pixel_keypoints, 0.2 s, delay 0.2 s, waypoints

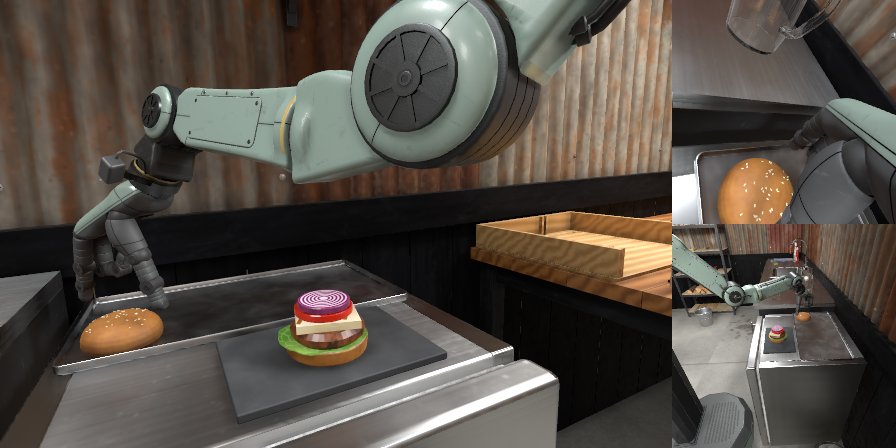R -304 99 522, 5 99 16, -94 -1 34, 82, tips 19 -12 148, 19 125 148, 8 53 90, -13 48 80. Camera 240, -4 -99 -16

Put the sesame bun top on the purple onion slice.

R274512514312641514262631511t500501500i500500500m500500499r500500500
